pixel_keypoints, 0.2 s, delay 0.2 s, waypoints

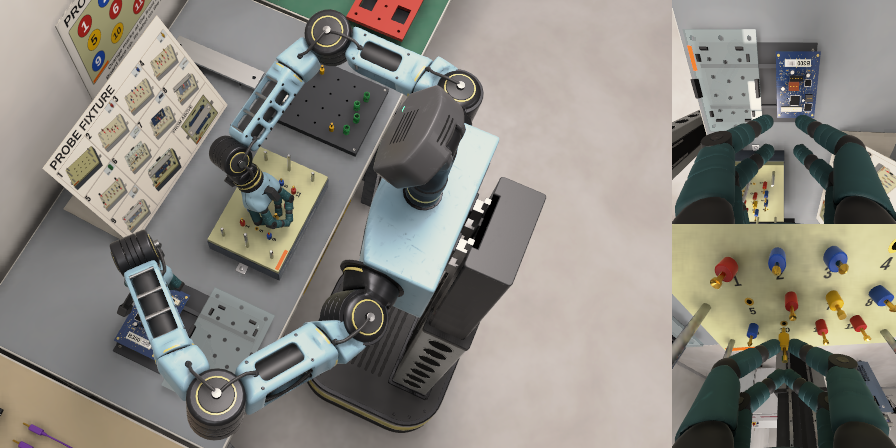R -120 -13 1697, 40 55 73, 50 -80 33, 5, tips 19 -10 130, 19 11 131, -19 5 130, -19 -5 130. L -355 130 1537, -4 36 93, -90 -42 12, 22, tips 19 19 131, 19 -19 131, -19 -19 131, -19 19 131. Base. Camera 1672, 4 -36 -93

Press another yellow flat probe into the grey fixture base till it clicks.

R419444504443496505446486503t500529482i500458466m500463468r500537468 L310569500312588500332604500t500500500i500500500m500500500r500500500 B500500500
